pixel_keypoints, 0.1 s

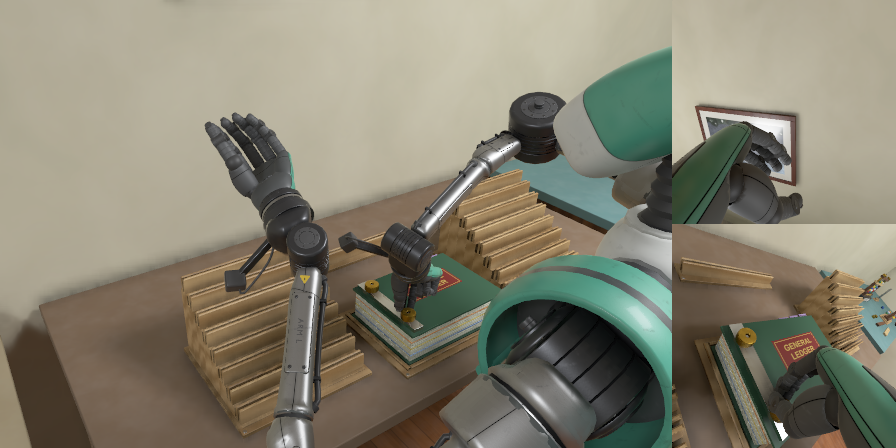R 126 154 1053, -2 87 49, 35 -45 82, 0, tips 25 47 119, 22 55 124, 8 62 125, -10 41 57, -22 41 51. L -160 -125 782, -61 -78 -11, -4 17 -98, 34, tips 15 -22 125, 21 -71 125, 4 -72 126, -13 -72 121, -28 -74 110. Base. Camera 738, 2 -88 -48

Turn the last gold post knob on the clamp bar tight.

R575543496568632494572621498t492489503i501506500m499501498r500499504l501498504 L438465498378361500388360495t500500500i500500500m500499500l500500500 B500500500
